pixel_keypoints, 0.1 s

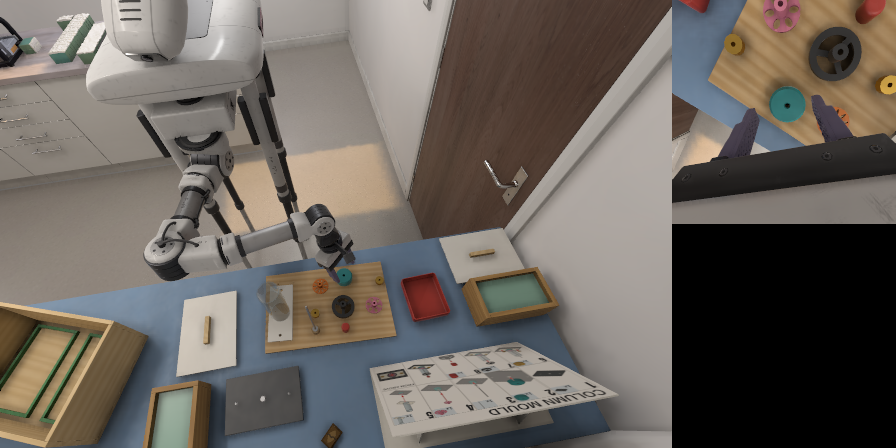R 23 138 937, 29 66 69, -59 69 -42, 66. Base. Camera 932, -5 -55 -83

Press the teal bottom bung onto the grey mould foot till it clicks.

R495532506 B500500500
